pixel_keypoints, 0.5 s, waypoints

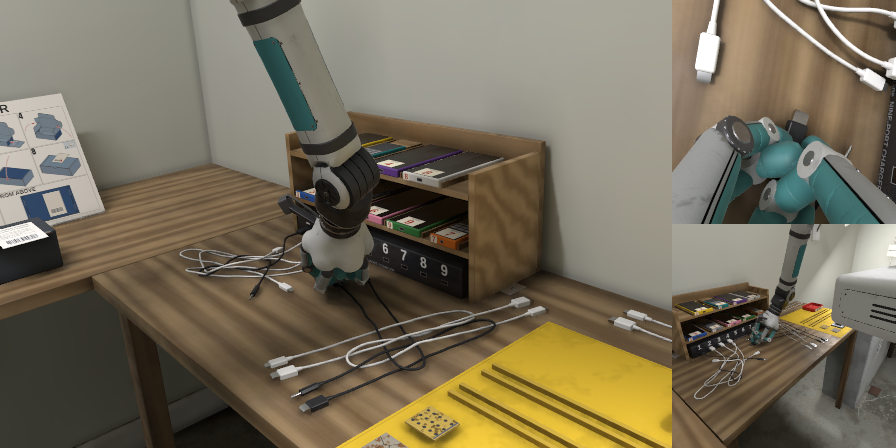R -4 89 1060, -7 60 79, 100 4 6, 9, tips 0 -4 141, -21 7 90, 12 17 150, 12 3 116, 10 -9 115. Base. Camera 459, -7 -94 -34

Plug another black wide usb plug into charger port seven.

R481527481459598474472596479t500503498i501499503m497495497r499495496l502504496 B500500500
